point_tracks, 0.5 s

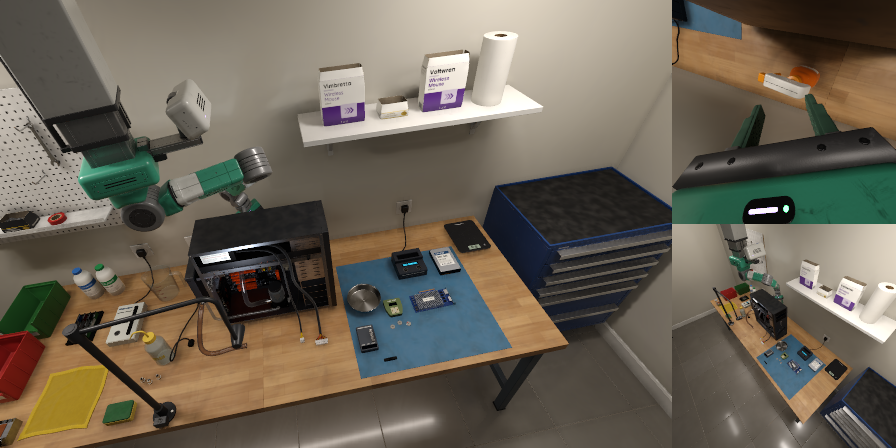R -337 7 1533, 45 66 61, -75 65 -14, 57. Base. Camera 1297, -7 -74 -67
0: (244.9, 206.5, 1.460)
1: (267.7, 219.1, 1.538)
2: (254.4, 230.1, 1.528)
base: (0.000, 0.000, 0.000)

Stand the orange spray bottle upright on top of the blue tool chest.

0: (247.9, 210.0, 1.467)
1: (267.0, 221.9, 1.563)
2: (259.0, 234.6, 1.519)
